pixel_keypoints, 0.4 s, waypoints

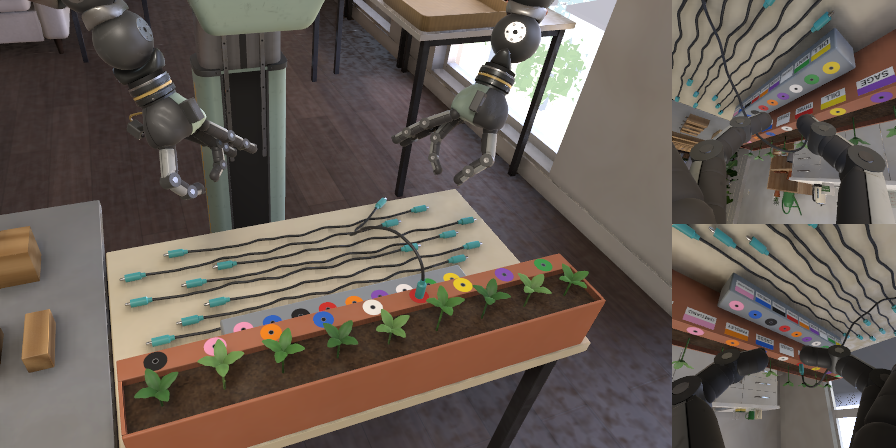R -193 -57 813, 40 82 42, 40 -56 72, 25, tips 0 -22 128, 23 103 129, 0 20 130, -23 101 130. L 194 -91 903, -41 89 21, 82 46 -33, 22, tips 0 21 145, 23 -102 129, 0 -19 147, -23 -102 129. Base. Camera 711, 7 -76 -64

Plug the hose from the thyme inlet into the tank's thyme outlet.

R332339499364456498382432502t500500500i500501499m500501500r500502499 L643312512619416513600403511t500500500i500501501m500499500r500500500 B500500500
